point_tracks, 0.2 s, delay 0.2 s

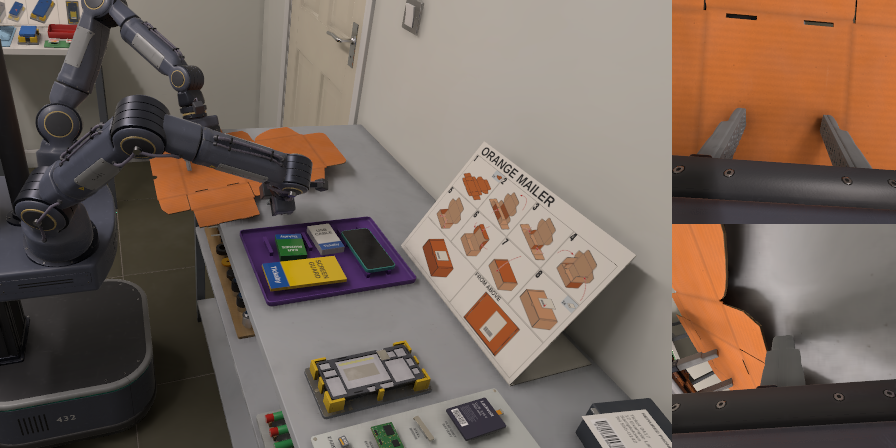R -161 -60 1305, -34 20 92, 16 98 -15, 0. L -353 -163 1421, 16 96 21, -94 22 -27, 75. Base. Camera 1479, 12 -83 -54
0: (281.9, 186.2, 1.194)
1: (269.5, 195.0, 1.306)
2: (270.7, 202.9, 1.303)
10: (194.6, 117.6, 1.396)
11: (186.3, 165.7, 1.408)
12: (221.9, 159.2, 1.434)
base: (0.000, 0.000, 0.000)

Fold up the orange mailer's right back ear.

0: (279.4, 181.9, 1.211)
1: (267.4, 191.0, 1.323)
2: (268.5, 198.8, 1.319)
10: (191.0, 119.8, 1.395)
11: (186.2, 168.3, 1.412)
12: (221.2, 159.4, 1.434)
